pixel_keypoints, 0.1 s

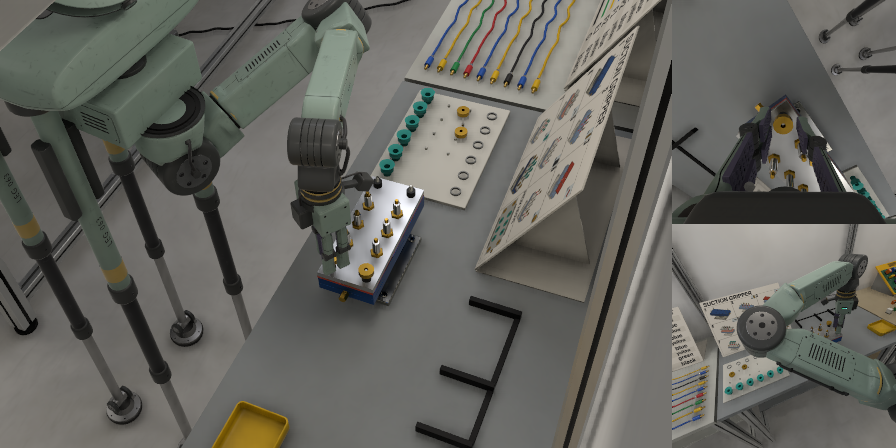R -11 46 1366, 7 66 75, -49 -63 60, 32. Base. Camera 2029, -8 -65 -75

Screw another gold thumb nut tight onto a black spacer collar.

R486467500505551504479532497 B500500500
